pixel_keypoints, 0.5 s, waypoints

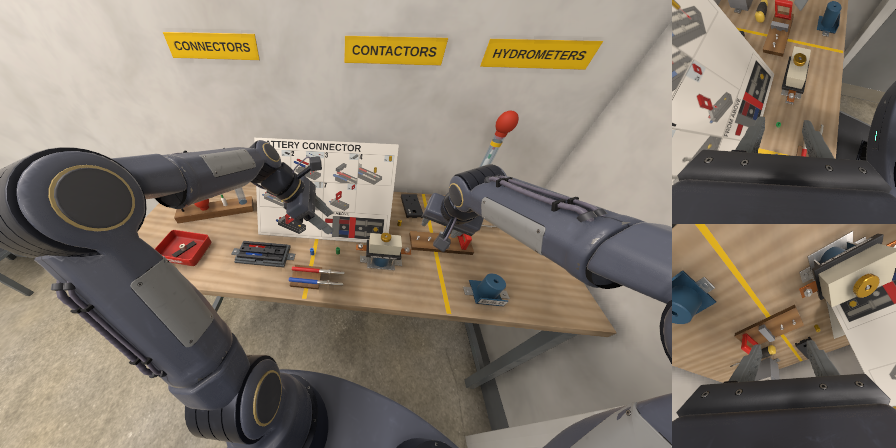R 264 8 625, 12 30 95, -89 -39 23, 65. L -22 -10 641, 62 53 58, 4 72 -69, 54. Base. Head 21 46. Camera 609, 0 -69 -72

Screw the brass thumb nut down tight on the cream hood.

R641493489635512505602497492 L458452500 B500500500 E501500
